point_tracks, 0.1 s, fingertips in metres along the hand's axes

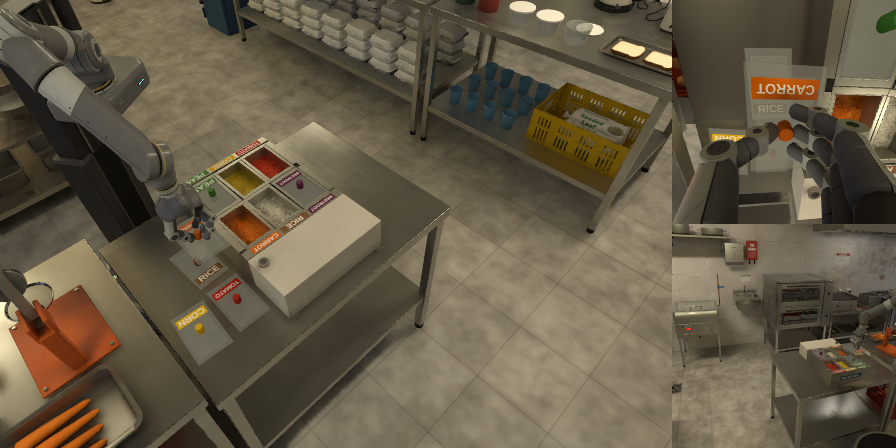R -395 22 1283, 12 61 79, 72 -60 35, 18, tips 0 -19 175, 30 15 177, 0 22 178, -30 16 177. Base. Camera 1929, -5 -66 -75
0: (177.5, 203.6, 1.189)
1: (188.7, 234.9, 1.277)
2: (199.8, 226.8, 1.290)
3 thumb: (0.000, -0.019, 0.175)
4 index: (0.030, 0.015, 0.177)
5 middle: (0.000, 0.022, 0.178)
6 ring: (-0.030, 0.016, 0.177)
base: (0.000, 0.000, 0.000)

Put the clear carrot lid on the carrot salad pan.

0: (199.7, 191.4, 1.202)
1: (211.5, 221.6, 1.293)
2: (218.0, 216.8, 1.301)
3 thumb: (0.000, -0.014, 0.173)
5 middle: (0.000, 0.013, 0.176)
6 ring: (-0.030, 0.015, 0.177)
